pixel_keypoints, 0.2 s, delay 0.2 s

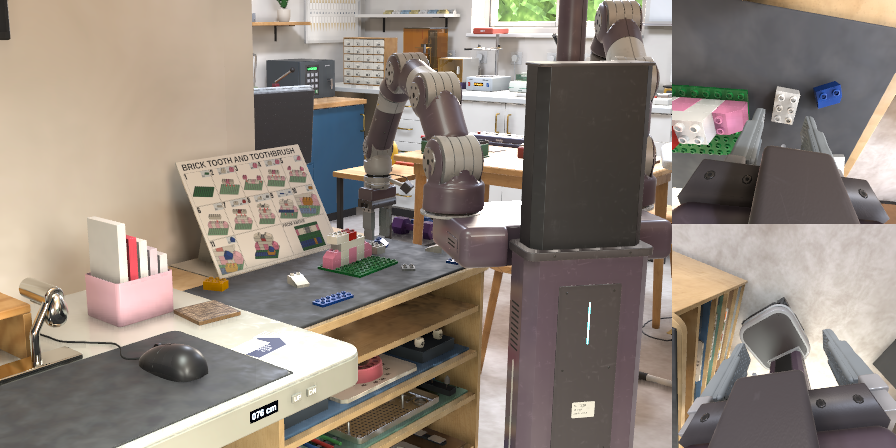R 615 -27 2158, 0 98 22, 99 3 -16, 94. L 105 24 2280, 0 97 23, 70 -16 70, 48. Base. Camera 1319, 0 -97 -23

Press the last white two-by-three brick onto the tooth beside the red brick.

L539456502548521502531528502 B500500500
